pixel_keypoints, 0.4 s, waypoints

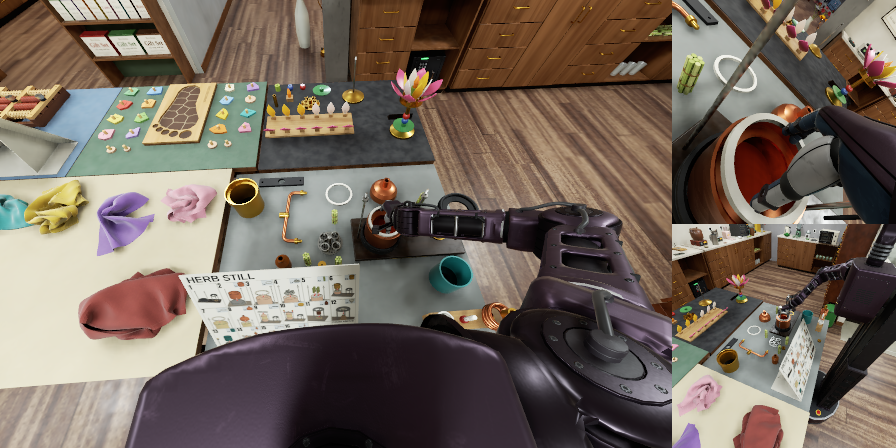R 164 -10 725, 5 46 89, -7 -88 47, 70, tips 15 3 107, 20 87 105, 5 85 106, -8 34 56, -18 32 50. Base. Camera 776, 0 -48 -88

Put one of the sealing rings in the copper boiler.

R555466511552517507546476512t503459479i501516492m497535485r500500500l500500500 B500500500
